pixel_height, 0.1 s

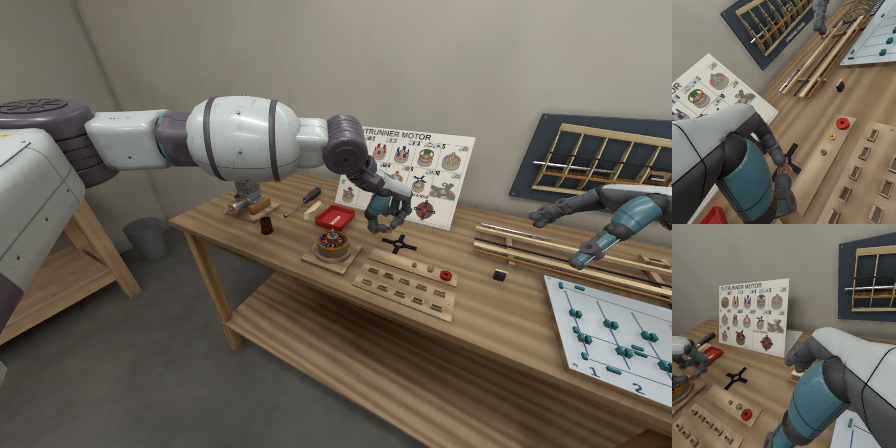R 414 259 367, -66 74 15, 24 1 97, 119, tips 21 -14 152, 30 130 154, 6 130 155. L 128 333 501, 2 100 3, -85 3 -52, 5, tips 24 -39 134, 27 -73 136, 9 -56 80. Base. Head 29 32. Camera 436, 0 54 84, 100 0 0

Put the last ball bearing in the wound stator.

R557234177500500500500t500500500i500500500m500500500 L364224106499500500495t501491496i502509496m500500500 B500500500 E500500
